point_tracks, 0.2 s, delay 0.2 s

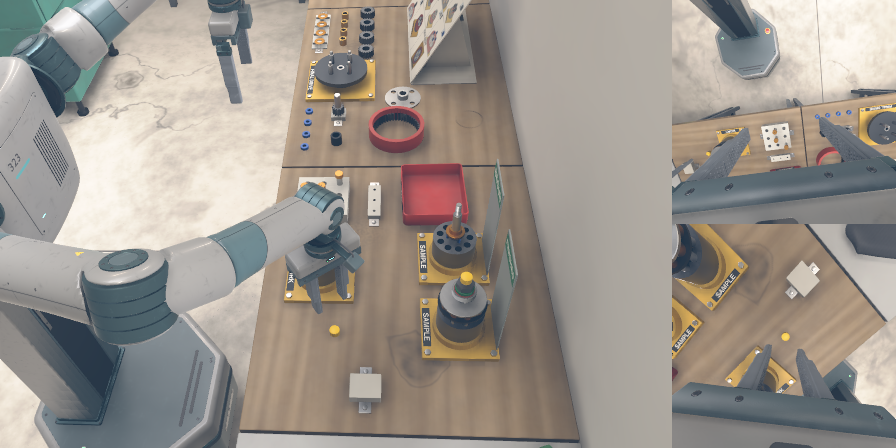R -12 145 1175, 7 65 75, -84 44 -31, 46. L -202 -312 1287, 6 65 76, 5 -76 65, 128. Base. Camera 1094, -6 -65 -76
0: (323.5, 260.0, 1.085)
1: (342.8, 289.6, 1.186)
2: (314.1, 306.0, 1.165)
10: (229.0, 25.3, 1.196)
11: (245.1, 55.8, 1.335)
12: (234.5, 97.9, 1.239)
base: (0.000, 0.000, 0.000)

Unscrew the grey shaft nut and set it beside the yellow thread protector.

0: (319.6, 237.0, 1.063)
1: (341.6, 280.5, 1.146)
2: (308.8, 273.2, 1.162)
10: (228.9, 25.3, 1.196)
11: (245.1, 55.8, 1.335)
12: (234.4, 97.9, 1.239)
